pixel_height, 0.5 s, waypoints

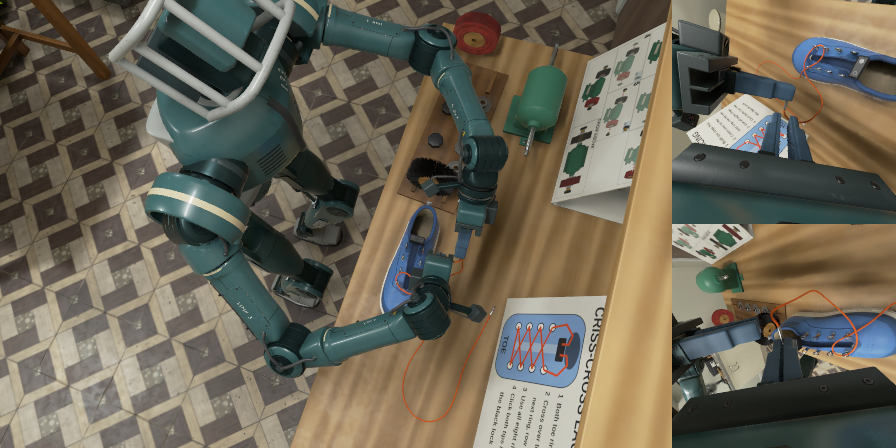R 107 1041 272, 20 74 64, -16 67 -72, 2. L 147 1018 289, -14 79 -59, 20 61 77, 11. Base. Camera 1252, -9 94 32, 100 10 0

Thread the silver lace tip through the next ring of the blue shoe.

R439260212500500500498 L456258214500500500500 B499500500
